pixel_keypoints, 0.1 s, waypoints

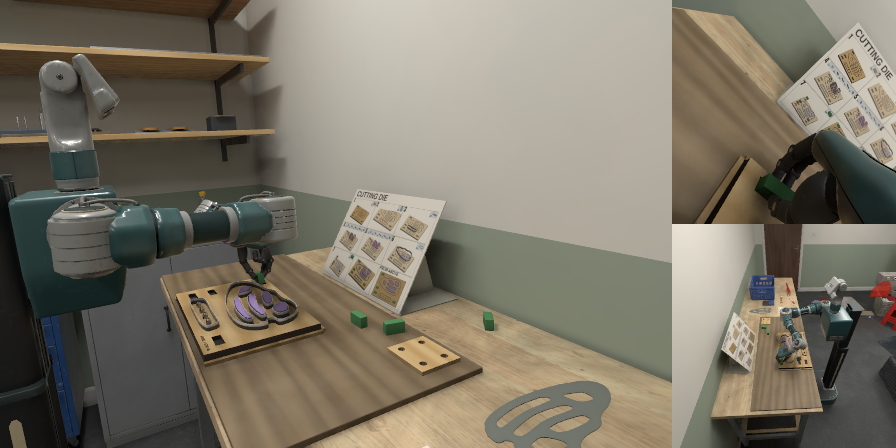R -224 143 1195, 22 97 13, 85 -25 47, 12, tips 16 32 124, 24 59 125, 6 58 125, -10 43 56, -22 42 51. Base. Camera 416, -5 -98 -19

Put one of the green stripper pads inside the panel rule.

R419513501420574503427572498t501516495i499493498m499491496r500499500l501499501
